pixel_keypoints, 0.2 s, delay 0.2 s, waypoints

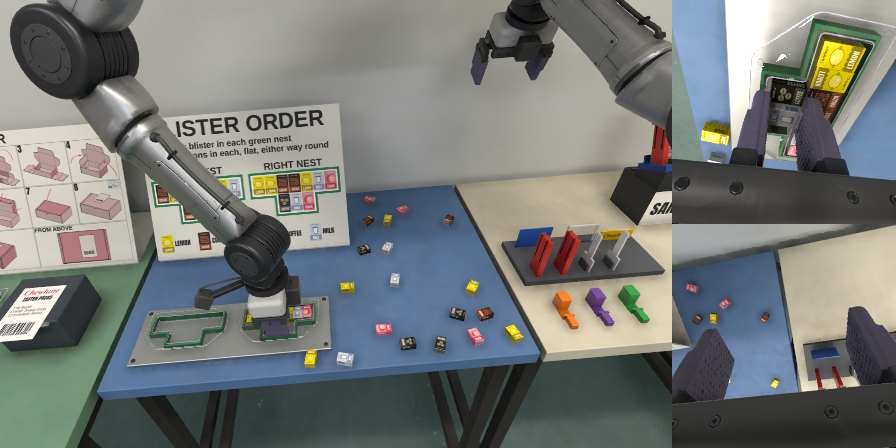R 316 -287 724, 4 48 87, 100 -8 0, 94. L -100 167 665, 7 77 63, -5 -63 78, 25. Base. Camera 576, -6 -77 -63

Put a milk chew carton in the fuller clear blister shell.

R692178500 L429571501442625506439663494 B499500500
